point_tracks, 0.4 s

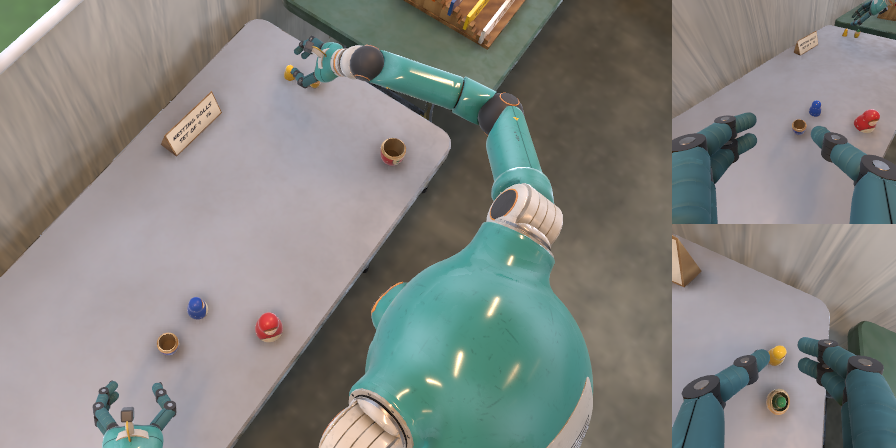R -84 -376 1712, -64 -17 75, 33 -94 6, 27, tips 0 -23 145, 12 22 146, -12 22 147. L -334 280 1228, -19 -53 82, 98 -3 21, 54, tips 0 36 145, 12 -35 146, -12 -35 146. Base. Camera 2245, 7 -40 -91
0: (331.4, 61.7, 1.622)
1: (295.3, 70.7, 1.711)
2: (302.1, 51.9, 1.714)
3: (0.000, -0.023, 0.145)
4: (0.012, 0.022, 0.146)
5: (-0.012, 0.022, 0.147)
10: (131.9, 448.0, 1.129)
11: (157.0, 389.6, 1.235)
12: (111.3, 393.2, 1.220)
13: (0.000, 0.036, 0.145)
14: (0.012, -0.035, 0.146)
15: (-0.012, -0.035, 0.146)
base: (0.000, 0.000, 0.000)

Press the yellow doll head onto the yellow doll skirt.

0: (330.2, 65.8, 1.637)
1: (294.2, 74.6, 1.725)
2: (301.4, 55.5, 1.729)
10: (132.0, 447.9, 1.129)
11: (157.3, 389.6, 1.236)
12: (111.3, 393.1, 1.220)
14: (0.012, -0.035, 0.147)
15: (-0.012, -0.035, 0.147)
